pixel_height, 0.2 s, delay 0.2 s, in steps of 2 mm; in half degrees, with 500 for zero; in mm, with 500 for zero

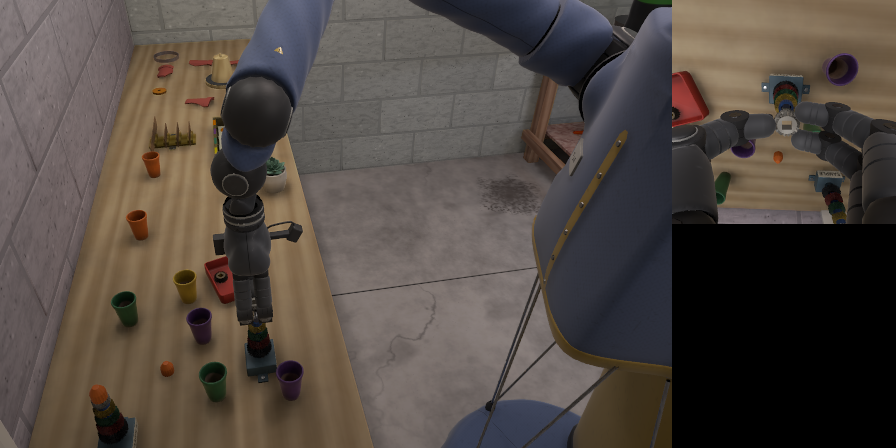R -132 664 649, 0 100 1, 19 1 -98, 16, tips 0 -20 158, 15 19 160, -15 18 160. Camera 1556, 0 60 80, 100 -1 0

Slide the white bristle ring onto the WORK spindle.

R255312436500501500485t500504499i500496499m500498499
